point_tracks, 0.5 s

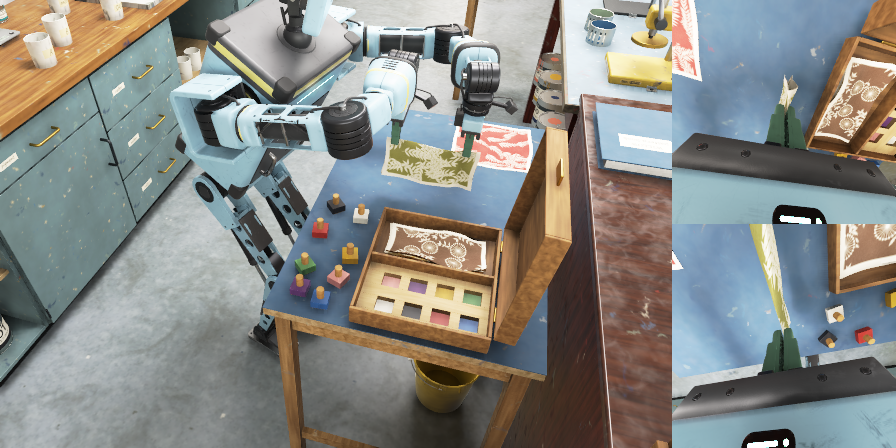R 159 -228 1444, 0 74 68, -28 65 -71, 2. L 340 -189 1404, 0 74 68, -28 65 -71, 2. Base. Camera 996, 0 -74 -67
0: (398.3, 97.6, 1.363)
1: (395.5, 135.4, 1.452)
2: (393.8, 140.0, 1.436)
10: (474.4, 109.6, 1.323)
11: (465.7, 152.6, 1.396)
12: (466.7, 147.9, 1.412)
base: (0.000, 0.000, 0.000)

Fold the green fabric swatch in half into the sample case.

0: (398.4, 97.6, 1.363)
1: (395.6, 135.3, 1.453)
2: (393.8, 140.1, 1.436)
10: (474.5, 109.6, 1.323)
11: (465.8, 152.8, 1.395)
12: (466.8, 147.8, 1.412)
base: (0.042, -0.071, -0.001)
